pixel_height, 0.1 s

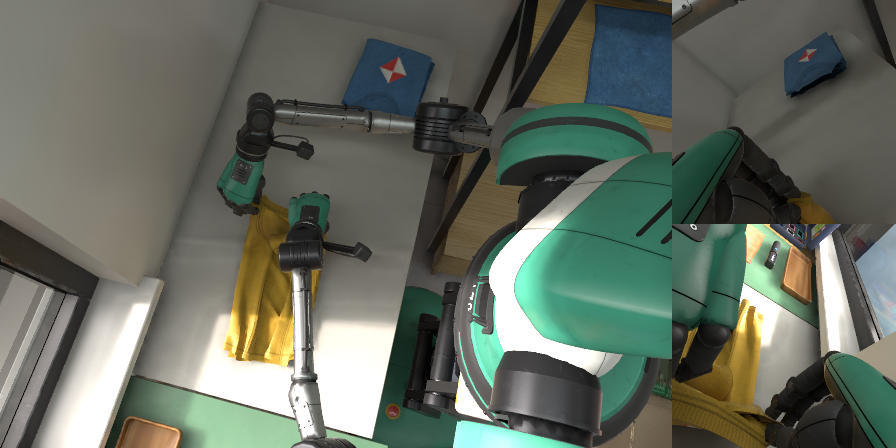R -171 1054 410, -1 100 -2, -46 -2 -89, 0, tips 17 37 125, 25 52 126, 5 51 126, -12 47 122, -28 49 109. L -33 1054 374, 1 99 12, -8 12 -99, 0, tips 14 -36 124, 21 -50 126, 3 -45 125, -12 -47 121, -27 -49 109. Base. Camera 1199, 0 94 33, 100 0 0

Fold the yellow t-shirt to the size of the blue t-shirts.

R248213154500500500500t502532485i495485493m500489495r500501500l500500500 L316230154503500499500t504470487i498519490m502507496l500499500 B500500500
